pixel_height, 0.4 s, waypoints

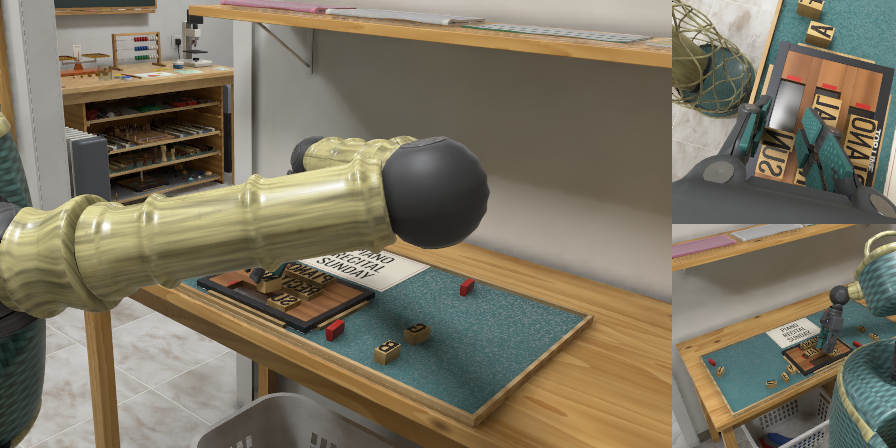R -111 517 1213, -40 90 18, 64 13 76, 41. Camera 601, 1 34 94, 100 -4 0

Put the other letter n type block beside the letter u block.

R264273065500500500490
